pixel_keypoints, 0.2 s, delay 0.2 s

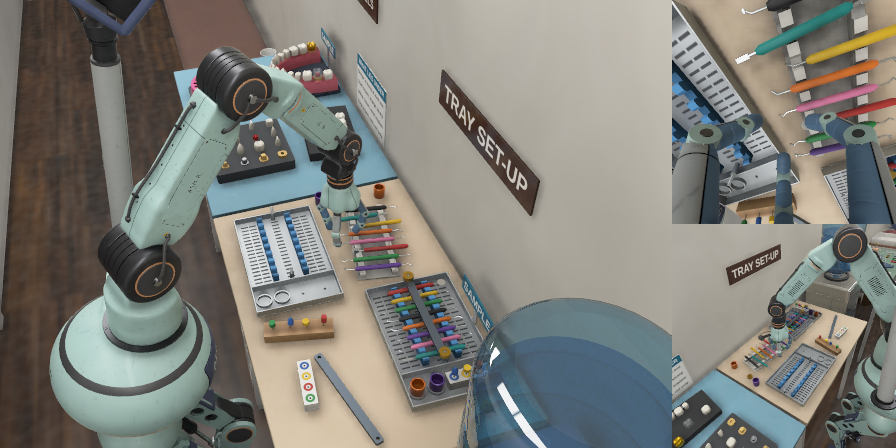R 12 18 1613, 2 75 66, 75 42 -51, 55, tips 0 -36 147, 31 18 146, -31 18 146. Base. Camera 1168, -2 -74 -67

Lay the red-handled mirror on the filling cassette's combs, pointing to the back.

R518454494512499497527524494t500499500i500500500m500500500 B500500500
